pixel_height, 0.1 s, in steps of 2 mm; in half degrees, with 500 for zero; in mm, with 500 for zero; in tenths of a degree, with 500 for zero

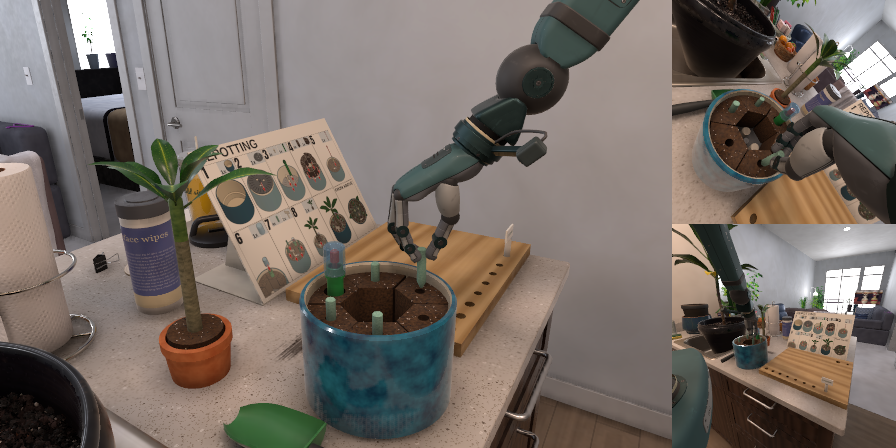R 104 258 571, 0 100 0, -98 0 18, 4, tips 15 36 124, 24 55 125, 6 55 125. Base. Camera 1358, -1 36 93, 100 3 0

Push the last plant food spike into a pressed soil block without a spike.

R422249550500500501496t500507498i499496499m500496498 B500500500
